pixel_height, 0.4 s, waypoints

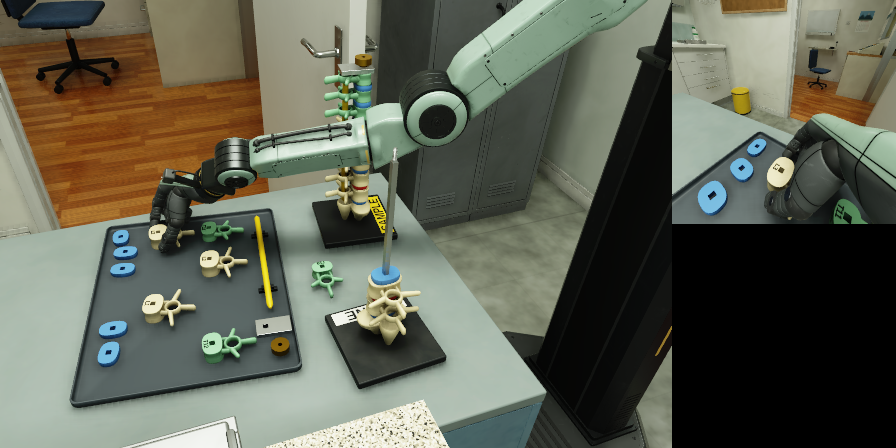R -347 660 842, -45 86 -24, -48 0 88, 37, tips 20 18 149, 20 95 150, 8 52 90, -13 48 80. Base. Camera 686, 0 60 80, 100 0 0

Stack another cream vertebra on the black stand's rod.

R159232026500500500493t500505500i500495500m500500501r500500499 B500500500
